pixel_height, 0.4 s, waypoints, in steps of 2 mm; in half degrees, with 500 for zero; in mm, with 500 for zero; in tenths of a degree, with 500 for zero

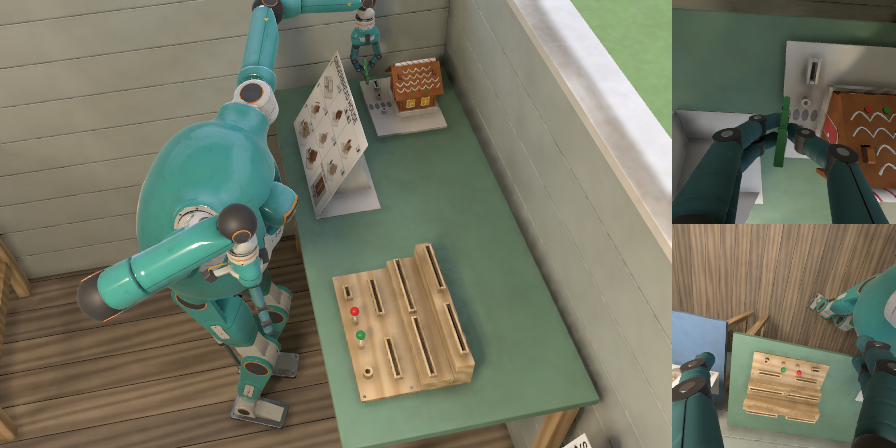R -203 1204 823, 0 100 0, -44 0 90, 126, tips 0 -84 140, 12 83 141, -12 83 141. L 58 1431 1861, 2 99 -13, 98 0 20, 2, tips 0 9 145, 12 -9 147, -12 -11 146. Base. Camera 2422, -2 76 64, 100 3 0

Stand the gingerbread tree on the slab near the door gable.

R251297609500500500500t500500500i500500500m500500500 L374062484501500500498t500477487i500522489m500518491 B500500500
